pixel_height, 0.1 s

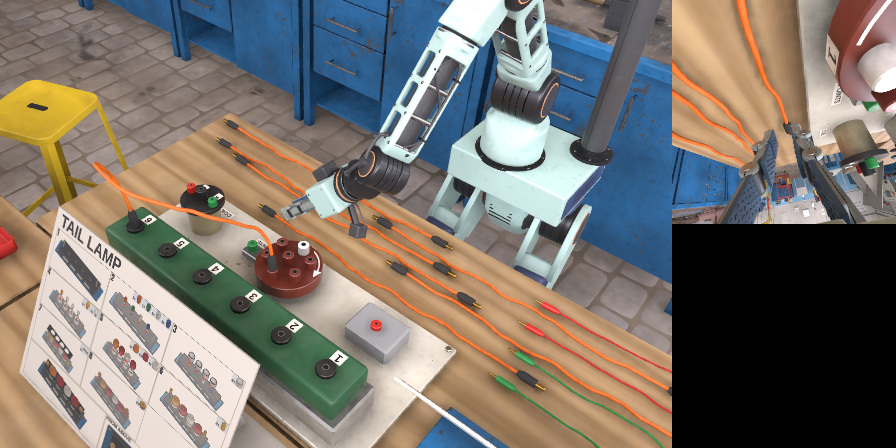R -59 844 954, -54 71 46, -65 0 -76, 21. Base. Camera 905, 2 68 73, 100 -2 0

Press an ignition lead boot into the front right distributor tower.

R295207061499500500500 B500500500
